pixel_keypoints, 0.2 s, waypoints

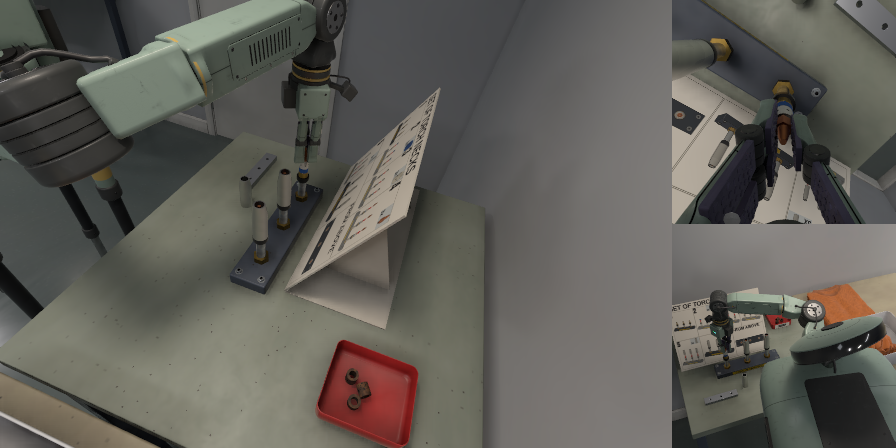R -62 -145 658, -13 69 72, -25 -72 64, 10. Base. Camera 526, 14 -69 -71

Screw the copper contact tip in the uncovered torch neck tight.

R473304500467394504470387496 B500500500
